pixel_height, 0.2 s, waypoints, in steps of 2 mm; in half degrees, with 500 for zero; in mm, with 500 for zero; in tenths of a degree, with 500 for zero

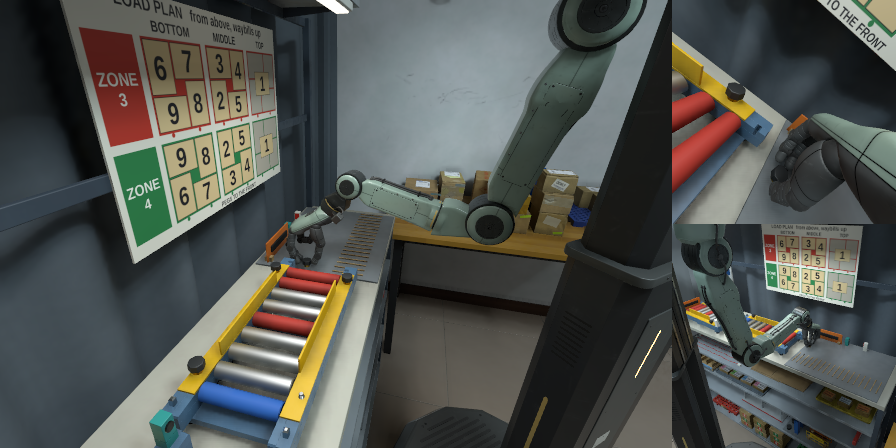R -79 491 839, 0 100 0, -97 0 25, 30, tips 19 32 149, 31 81 150, 8 80 150, -13 49 80. Base. Camera 1385, 1 41 91, 100 -2 0

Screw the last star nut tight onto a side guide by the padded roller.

R306259444500500500484t500507500i500492500m500492500r500500500
